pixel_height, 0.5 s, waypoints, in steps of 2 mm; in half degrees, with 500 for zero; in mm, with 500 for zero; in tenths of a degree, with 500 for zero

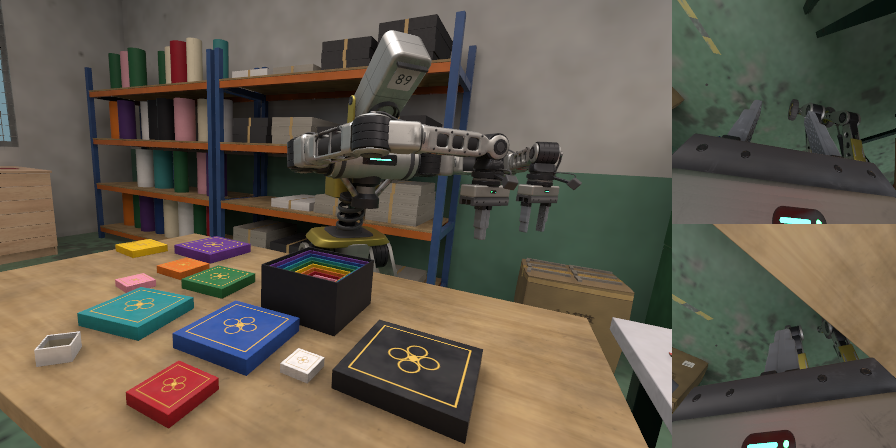R 362 160 795, 1 100 -1, -92 1 -38, 0. L 572 160 935, 0 100 0, -91 0 -40, 61. Base. Camera 1097, 1 19 98, 100 -5 0

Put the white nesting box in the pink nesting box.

R445237468491526498500 L531226469 B500500500
